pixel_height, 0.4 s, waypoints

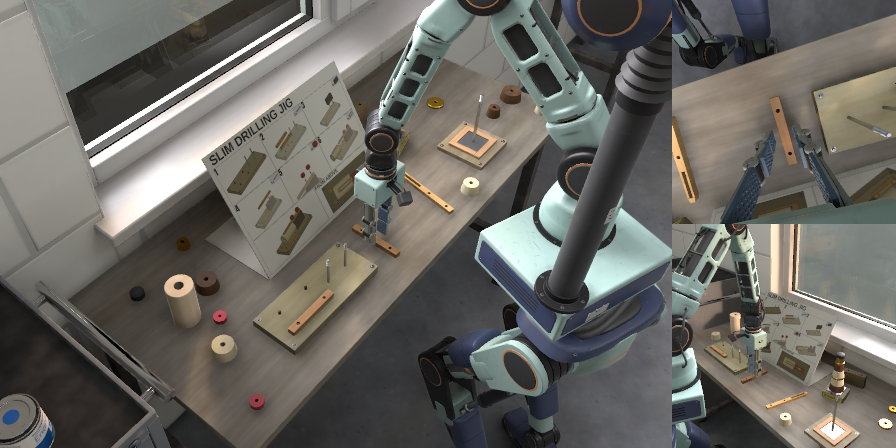R 91 1096 996, 0 100 0, -65 0 -76, 32. Base. Camera 1135, 0 73 68, 100 0 0

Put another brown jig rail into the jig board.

R375234025 B500500500
